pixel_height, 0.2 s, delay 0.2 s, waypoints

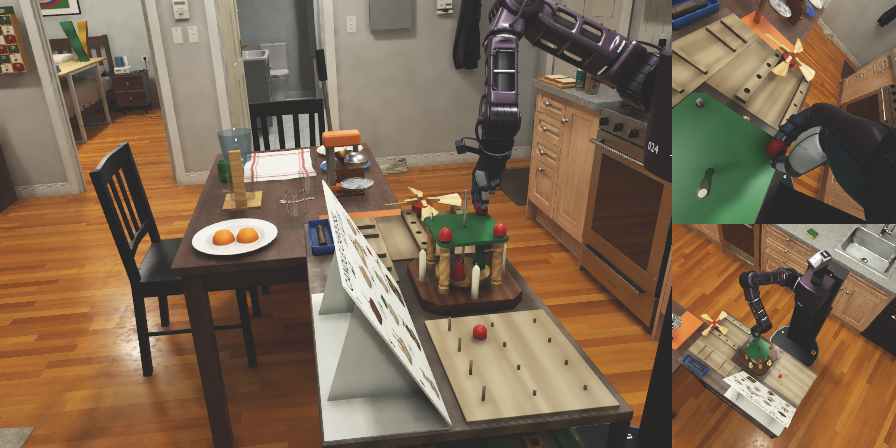R 293 452 1082, -2 97 -26, 1 26 97, 18, tips 13 24 104, 20 54 105, 5 55 105, -9 36 47, -18 35 43. Base. Camera 617, -2 40 91, 100 5 0

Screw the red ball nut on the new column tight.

R480205164500427500510t500494500i500507500m500507500r500499501l500500501
